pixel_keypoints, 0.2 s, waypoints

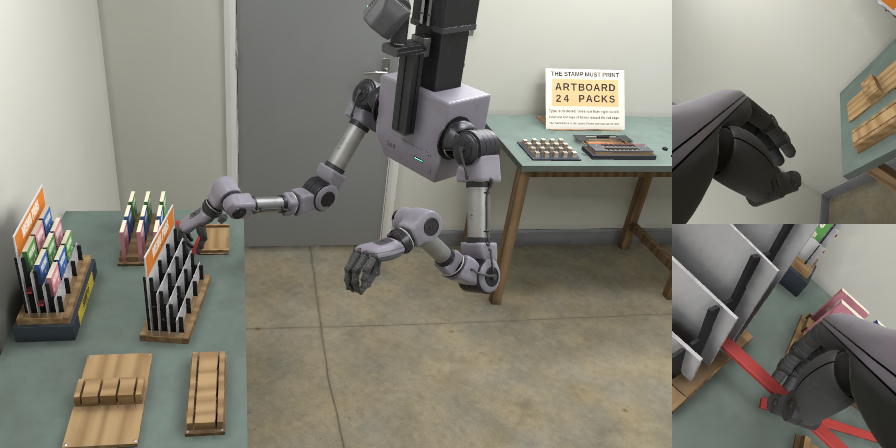R -440 80 2067, -6 86 50, -99 1 -14, 10, tips 15 33 124, 21 59 126, 5 57 126, -11 53 121, -29 54 109. L 48 145 1552, -36 93 -5, 78 33 54, 14, tips 15 -32 124, 22 -62 125, 5 -61 125, -12 -62 122, -31 -63 110. Base. Camera 1189, 6 -87 -50

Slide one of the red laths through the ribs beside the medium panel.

R356489497360539496353539497t501511497i500494498m500498498r500499499l500499501 L538520500526595501513588499t500500500i500499500m500500500r500500500l500500500 B500499500
